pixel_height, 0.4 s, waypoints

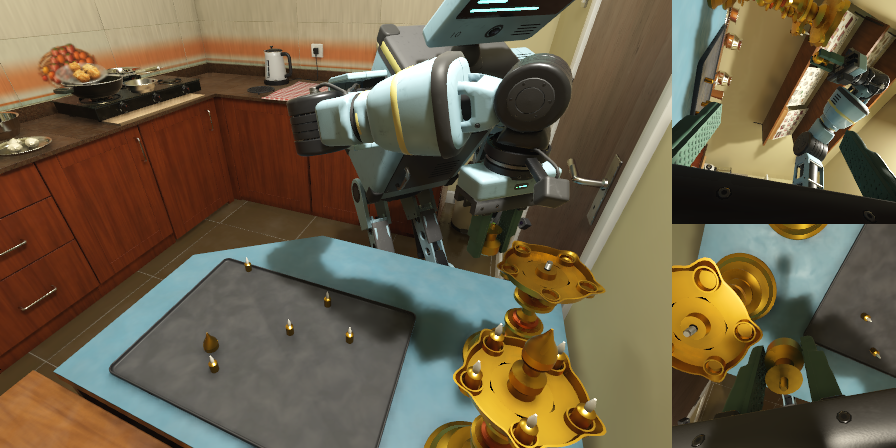R 212 299 386, 1 100 1, -97 1 -25, 32. L 361 456 697, -56 -21 -80, 25 -96 8, 110. Base. Camera 578, -1 56 83, 100 1 0

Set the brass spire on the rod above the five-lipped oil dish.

R532246276500496499469 L486216122 B500500500
